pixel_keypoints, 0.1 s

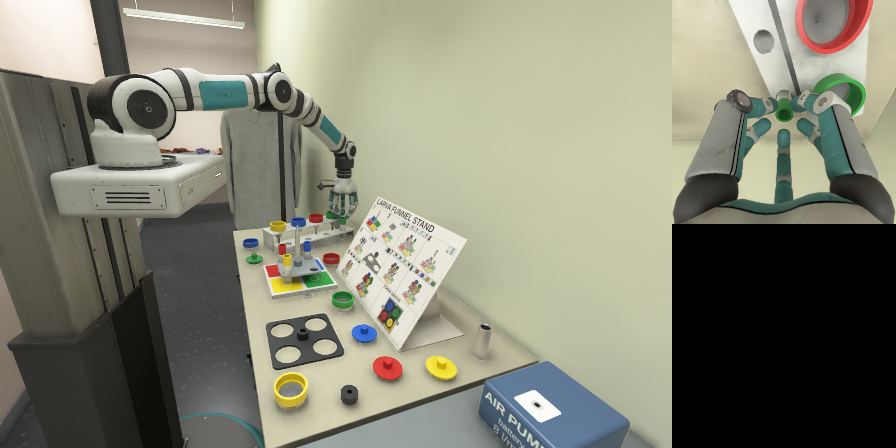R 29 -42 1258, -2 95 32, 57 -25 78, 34, tips 0 -25 146, 24 -8 147, 15 20 147, -15 20 147, -24 -8 147. Base. Camera 473, 2 -95 -32

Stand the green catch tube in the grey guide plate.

R507445504503490507509487500t500500500i498501500m499498500r501499500l502501500 B500500500
